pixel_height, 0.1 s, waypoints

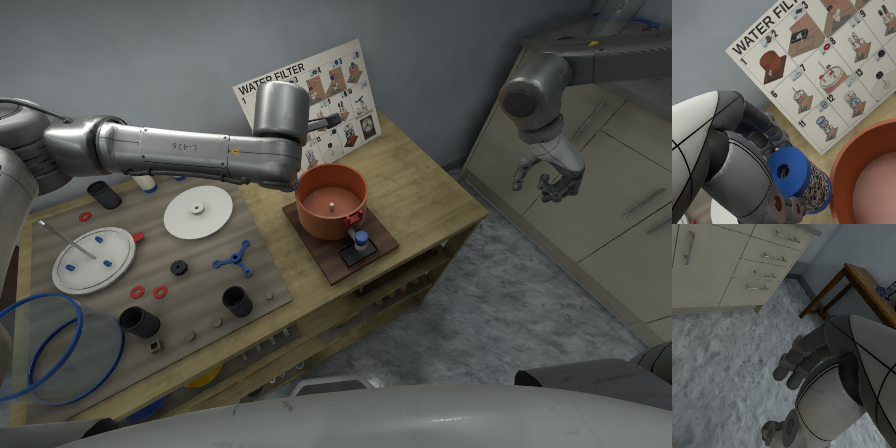R 419 465 406, 0 100 0, 91 0 -42, 42, tips 14 22 134, 26 79 135, 7 80 135, -11 44 71. L -115 457 464, 0 100 1, 49 0 -87, 40, tips 14 -22 134, 26 -78 136, 6 -78 135, -11 -47 60. Base. Head -6 56. Camera 670, 0 83 56, 100 0 0

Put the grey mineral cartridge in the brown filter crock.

R532188205500499499501t500500500m500500500r500500500 L322171200500518499486t501480496i498511498m500509497r500500500 B500500499 E500500
